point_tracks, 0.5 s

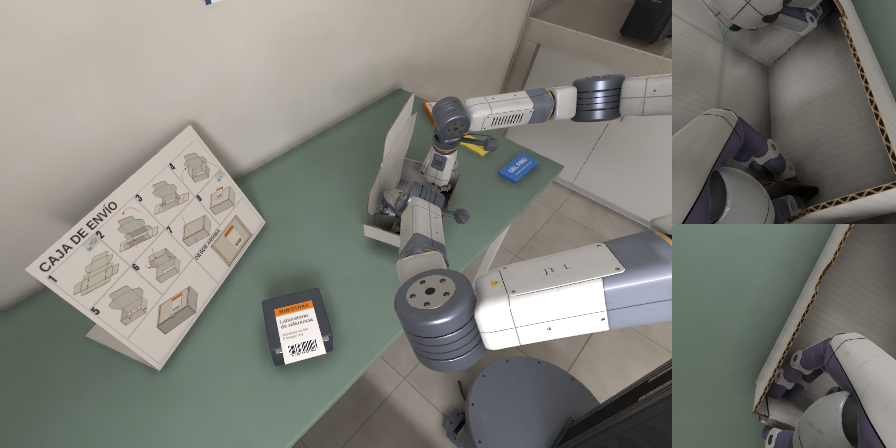R 304 -130 1053, 41 2 91, -40 90 16, 23, tips 15 32 124, 24 66 126, 7 74 126, -10 40 64, -22 40 57. L 148 3 977, -22 61 76, -12 75 -65, 0, tips 14 -36 123, 21 -48 123, 5 -48 122, -10 -43 54, -22 -42 50. Base. Camera 764, 0 -66 -75
0: (440.5, 168.4, 0.943)
1: (451.5, 167.4, 1.049)
2: (444.3, 182.3, 1.056)
3: (0.015, 0.032, 0.124)
4: (0.024, 0.066, 0.126)
5: (0.007, 0.074, 0.126)
6: (-0.010, 0.040, 0.064)
7: (-0.022, 0.040, 0.057)
10: (411.8, 192.0, 0.886)
11: (394.0, 227.4, 0.971)
12: (394.2, 221.4, 0.984)
13: (0.014, -0.036, 0.123)
14: (0.021, -0.048, 0.123)
15: (0.005, -0.048, 0.122)
16: (-0.010, -0.043, 0.054)
17: (-0.022, -0.042, 0.050)
base: (0.000, 0.000, 0.000)

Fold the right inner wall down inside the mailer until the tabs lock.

0: (449.3, 153.6, 0.947)
1: (447.5, 174.0, 1.059)
2: (444.7, 180.1, 1.054)
3: (0.016, 0.039, 0.122)
4: (0.023, 0.058, 0.124)
5: (0.006, 0.066, 0.124)
6: (-0.010, 0.041, 0.062)
7: (-0.021, 0.040, 0.057)
10: (408.0, 202.5, 0.904)
11: (391.9, 237.4, 0.987)
12: (392.0, 231.4, 1.001)
13: (0.019, -0.071, 0.106)
14: (0.019, -0.036, 0.117)
15: (0.005, -0.033, 0.114)
16: (-0.010, -0.044, 0.055)
17: (-0.022, -0.042, 0.051)
